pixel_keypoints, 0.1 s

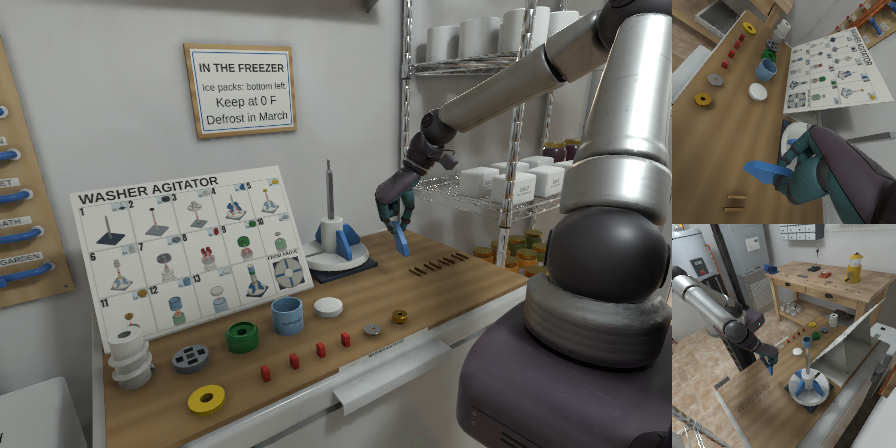R 139 8 860, 15 87 48, -97 23 -11, 1, tips 14 34 124, 16 55 125, 7 44 65, -10 40 58, -21 40 53. Base. Camera 432, -4 -94 -33

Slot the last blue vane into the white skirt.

R519428496539498483532500490t503516495i503483493m500501497r500501499l500501498 B500500500
